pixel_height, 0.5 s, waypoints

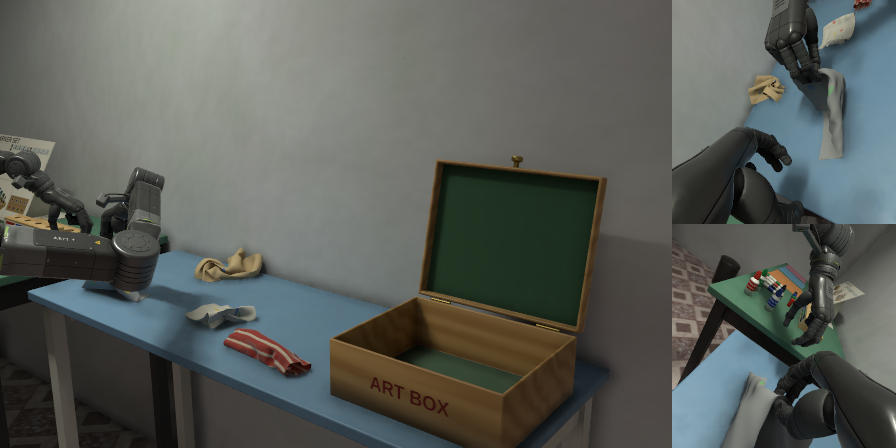R -560 489 1704, -12 99 11, -74 -16 65, 0, tips 18 47 121, 23 59 125, 6 57 124, -10 43 56, -22 42 51. L -713 492 1818, 0 100 0, -100 0 -9, 43, tips 15 -18 124, 24 -76 125, 6 -76 126, -10 -40 66, -21 -39 59. Base. Camera 615, 0 25 97, 100 1 0

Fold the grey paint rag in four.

R118244137503500504500t500510496i499491497m500493497r500500500l501499500 L069237123500500500501t500500500i500500500m500501500r500500500l500500500 B500500500
